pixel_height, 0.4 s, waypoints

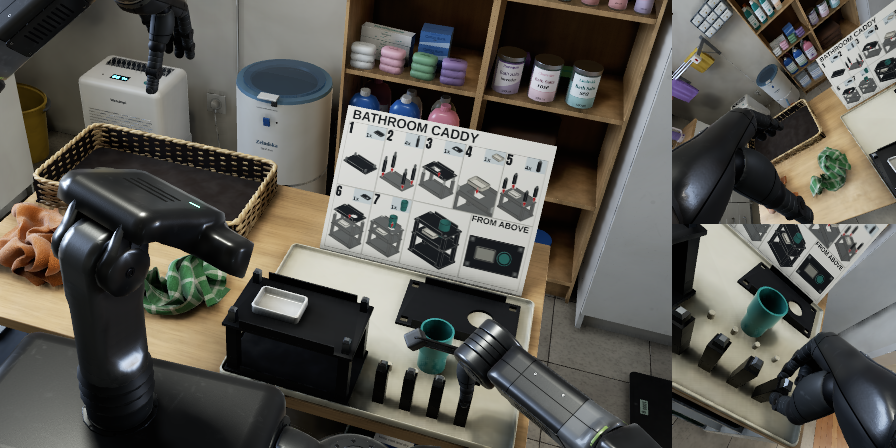R 266 921 814, 0 100 0, 29 0 96, 5, tips 15 32 124, 16 60 125, 6 44 73, -10 40 65, -21 39 58. L -201 472 984, 0 100 0, -23 0 -97, 96, tips 15 12 123, 21 -106 124, 4 -106 125, -13 -107 122, -28 -104 102. Base. Camera 996, 4 59 80, 100 -6 0

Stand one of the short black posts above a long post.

R467389082500500500495t506541479i509460475m500500496r500500496l501500497 B500500500
